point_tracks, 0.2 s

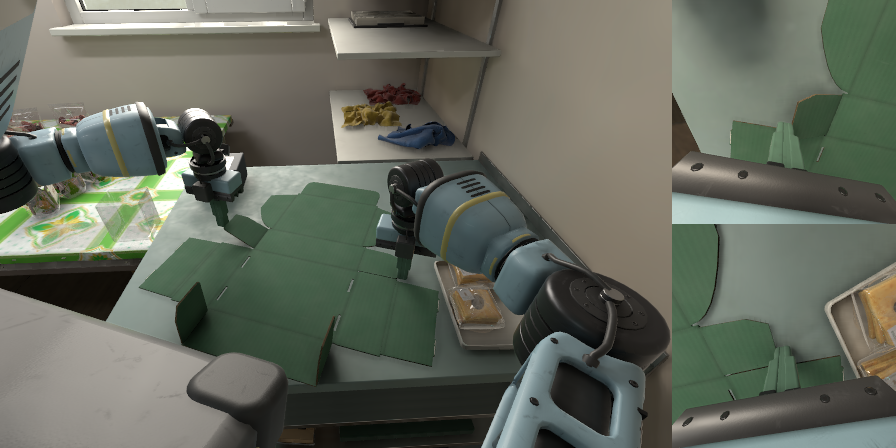R 136 97 680, 2 79 61, 95 17 -26, 0. L -256 -9 757, 0 79 61, 95 19 -24, 0. Base. Camera 503, -1 -80 -61
0: (408.4, 224.1, 0.607)
1: (397.1, 270.0, 0.683)
2: (407.0, 272.0, 0.678)
10: (209.6, 171.9, 0.683)
11: (225.3, 219.9, 0.754)
12: (217.6, 218.3, 0.759)
base: (0.000, 0.000, 0.000)

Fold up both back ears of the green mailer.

0: (406.7, 223.8, 0.608)
1: (394.7, 269.5, 0.684)
2: (404.6, 271.6, 0.679)
10: (215.9, 166.3, 0.669)
11: (232.0, 215.9, 0.739)
12: (224.2, 214.3, 0.744)
